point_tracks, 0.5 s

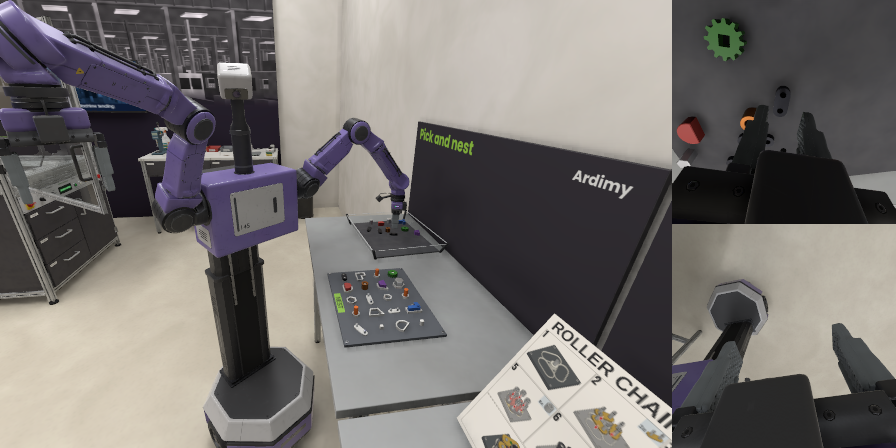R -436 -58 497, -2 92 39, -71 26 -65, 94. L 286 2 1475, -2 92 38, -14 38 -92, 32. Base. Camera 1515, 1 -92 -39
0: (43.0, 109.3, 0.450)
1: (110.7, 181.4, 0.534)
2: (20.9, 194.4, 0.459)
10: (396.2, 199.8, 1.429)
11: (394.0, 225.4, 1.451)
12: (393.6, 221.3, 1.499)
base: (0.000, 0.000, 0.000)

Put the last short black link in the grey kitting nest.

0: (41.7, 109.8, 0.449)
1: (109.8, 181.9, 0.533)
2: (19.7, 195.1, 0.458)
10: (396.2, 199.8, 1.432)
11: (394.1, 225.3, 1.454)
12: (393.7, 221.3, 1.501)
